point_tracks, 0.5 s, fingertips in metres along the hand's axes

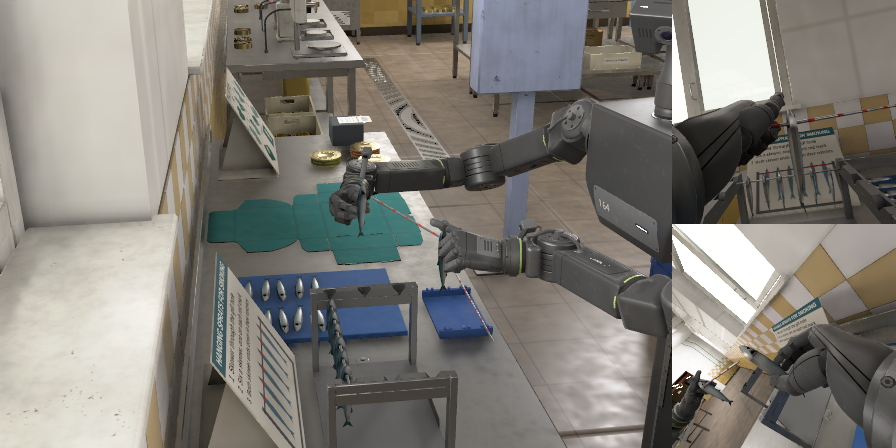R 46 -26 1672, 45 37 -81, -89 21 -40, 13, tips 13 26 105, 20 52 105, 5 52 105, -9 36 47, -18 35 43. L 163 57 1414, -73 35 59, 68 48 56, 0, tips 45 -84 65, 19 -39 47, 4 -37 45, -10 -35 39, -24 -37 42. Base. Camera 890, -2 -92 -39
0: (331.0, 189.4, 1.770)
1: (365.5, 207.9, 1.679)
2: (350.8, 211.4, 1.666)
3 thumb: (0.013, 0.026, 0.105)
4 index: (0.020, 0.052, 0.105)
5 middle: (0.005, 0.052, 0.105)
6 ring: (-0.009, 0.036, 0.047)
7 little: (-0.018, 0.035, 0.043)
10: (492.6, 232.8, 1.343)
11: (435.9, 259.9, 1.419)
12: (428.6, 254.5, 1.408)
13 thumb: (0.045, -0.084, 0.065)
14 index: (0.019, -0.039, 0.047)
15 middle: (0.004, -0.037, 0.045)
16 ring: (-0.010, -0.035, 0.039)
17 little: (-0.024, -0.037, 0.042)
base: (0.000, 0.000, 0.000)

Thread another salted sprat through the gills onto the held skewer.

0: (335.8, 193.0, 1.751)
1: (368.2, 209.6, 1.655)
2: (359.3, 211.6, 1.646)
3 thumb: (0.013, 0.038, 0.101)
4 index: (0.019, 0.045, 0.103)
5 middle: (0.005, 0.047, 0.103)
6 ring: (-0.009, 0.035, 0.047)
7 little: (-0.018, 0.035, 0.042)
10: (492.9, 232.7, 1.343)
11: (436.2, 259.9, 1.419)
12: (428.9, 254.4, 1.408)
13 thumb: (0.046, -0.084, 0.066)
14 index: (0.019, -0.041, 0.046)
15 middle: (0.004, -0.038, 0.044)
16 ring: (-0.011, -0.036, 0.038)
